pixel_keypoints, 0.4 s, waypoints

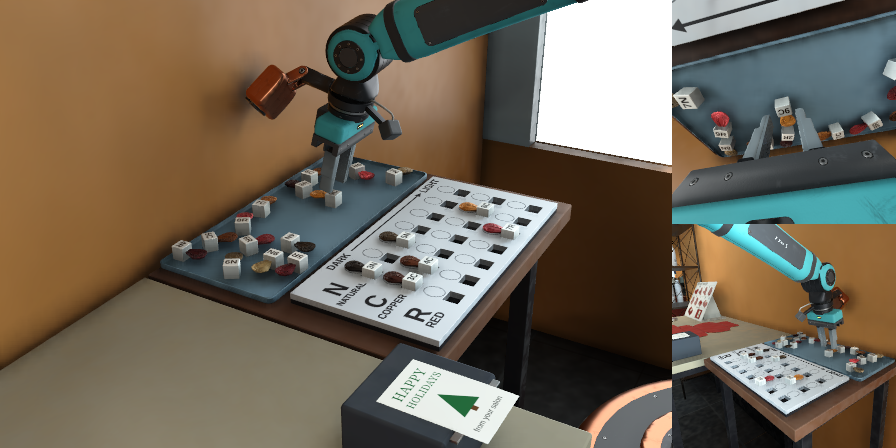R -3 -72 1302, -18 81 56, -52 41 -75, 33. Base. Camera 589, -3 -89 -46

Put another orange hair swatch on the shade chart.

R511352508506440507488459507
